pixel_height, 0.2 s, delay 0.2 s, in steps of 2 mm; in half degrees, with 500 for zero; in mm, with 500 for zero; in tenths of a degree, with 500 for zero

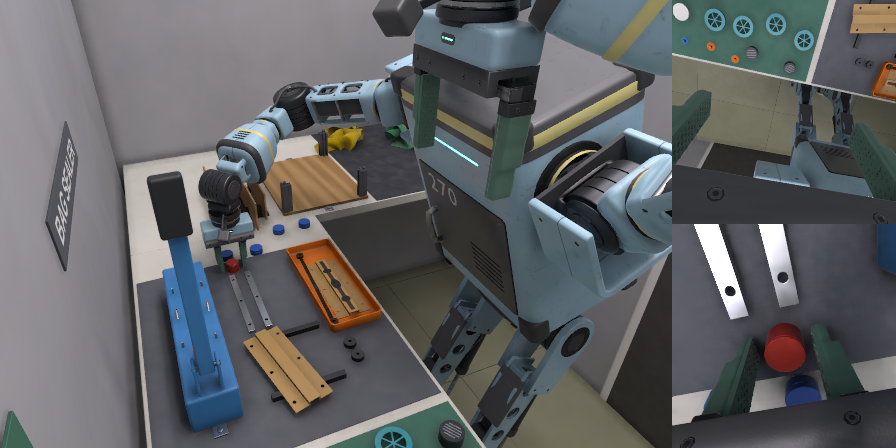R -257 689 940, 0 100 1, -92 0 -38, 43. L 111 185 416, 0 100 0, -37 0 93, 110. Base. Camera 1529, -1 53 85, 100 1 0

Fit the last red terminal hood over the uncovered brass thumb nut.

R232263420500500500457 L457157672 B500500500
